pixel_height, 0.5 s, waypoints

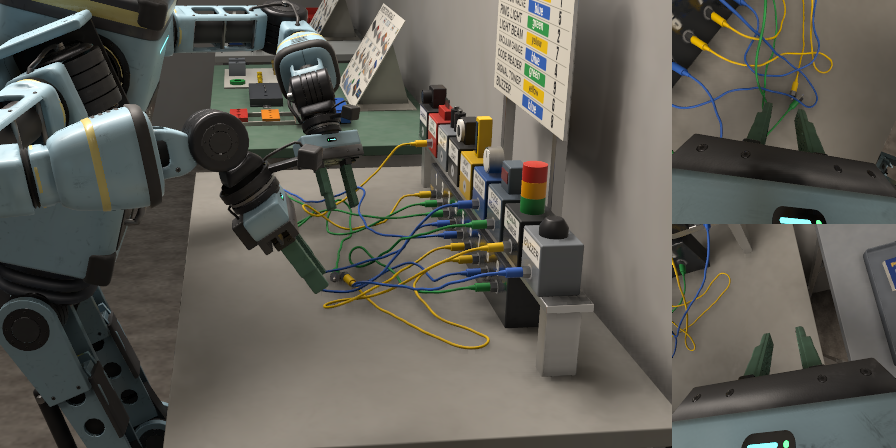R -25 456 1098, 55 83 4, 9 -1 -100, 33. L 11 527 1601, 25 83 -50, -89 0 -45, 33. Base. Camera 649, 0 33 94, 100 0 0

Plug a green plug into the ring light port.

R314275192 L336233068498558499500 B500500500
